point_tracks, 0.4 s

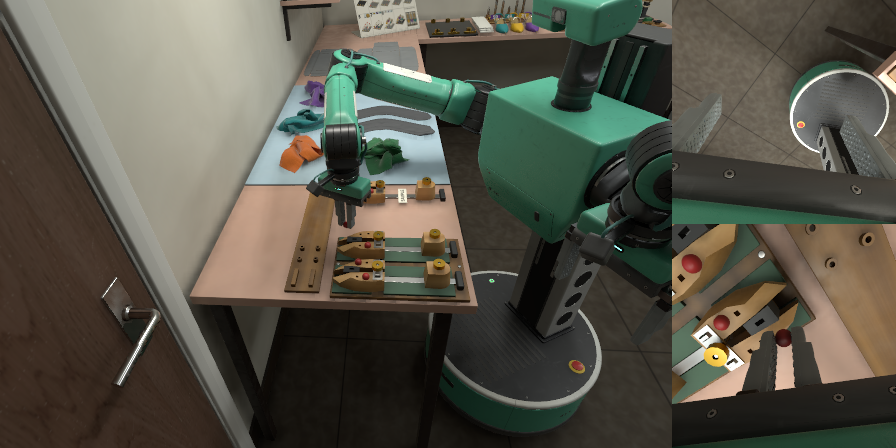R 25 -7 935, 6 78 63, -86 -28 43, 15. L 353 102 526, 7 77 63, -37 -56 74, 110. Base. Camera 1492, -7 -78 -63
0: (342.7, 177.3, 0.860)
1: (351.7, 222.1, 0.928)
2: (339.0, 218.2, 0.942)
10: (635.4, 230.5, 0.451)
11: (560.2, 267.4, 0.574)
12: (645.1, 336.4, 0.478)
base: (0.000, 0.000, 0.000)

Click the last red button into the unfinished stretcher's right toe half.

0: (357.6, 180.7, 0.867)
1: (363.2, 223.5, 0.940)
2: (355.2, 222.1, 0.946)
10: (635.5, 230.1, 0.451)
11: (560.3, 267.2, 0.574)
12: (645.2, 336.2, 0.478)
